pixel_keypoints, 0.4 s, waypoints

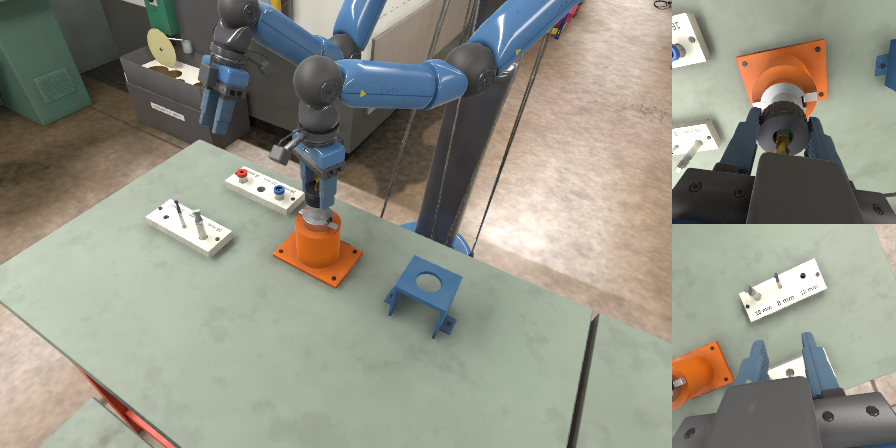R -253 -207 841, -33 85 41, -70 -52 49, 38. L -34 -59 781, -3 71 71, 60 58 -55, 48. Base. Camera 694, 3 -71 -71

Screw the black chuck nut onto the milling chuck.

R390262500385357500370341500 L481374502494470497469437506 B500500500
